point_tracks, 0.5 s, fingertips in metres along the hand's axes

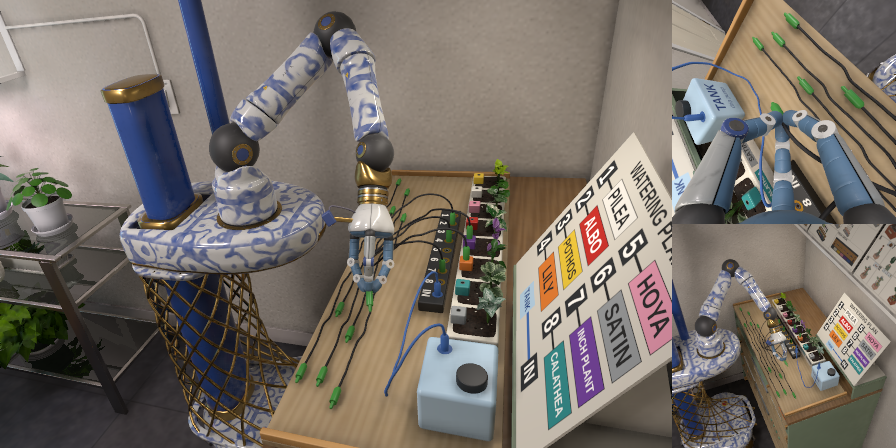R 62 112 906, -5 99 -12, 12 13 98, 2, tips 0 -10 146, 7 3 148, -9 3 149. Base. Camera 661, -11 -86 -50
0: (370.8, 219.3, 0.921)
1: (367.7, 282.5, 0.896)
2: (368.3, 282.6, 0.917)
3 thumb: (0.000, -0.010, 0.146)
4 index: (0.007, 0.003, 0.148)
5 middle: (-0.009, 0.003, 0.149)
base: (0.000, 0.000, 0.000)

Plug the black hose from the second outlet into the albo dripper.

0: (363.7, 210.9, 0.899)
1: (366.6, 275.8, 0.894)
2: (367.3, 274.2, 0.913)
3 thumb: (0.000, -0.005, 0.144)
4 index: (-0.004, -0.002, 0.142)
5 middle: (0.004, -0.002, 0.142)
